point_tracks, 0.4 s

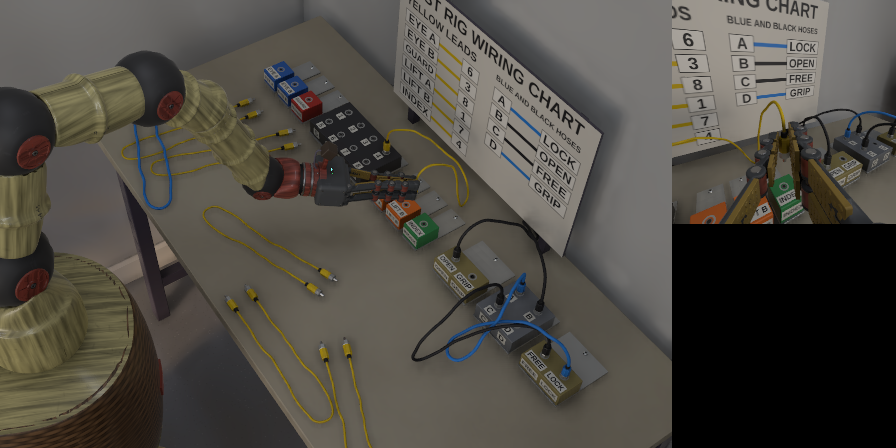R 136 -74 1790, 98 5 18, 9 73 -67, 13. Base. Camera 1502, 1 -63 -78
0: (344.4, 180.6, 1.768)
1: (404.8, 178.1, 1.801)
2: (407.2, 190.2, 1.779)
base: (0.000, 0.000, 0.000)

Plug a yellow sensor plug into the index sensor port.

0: (356.6, 203.8, 1.809)
1: (415.5, 198.6, 1.838)
2: (417.5, 206.2, 1.826)
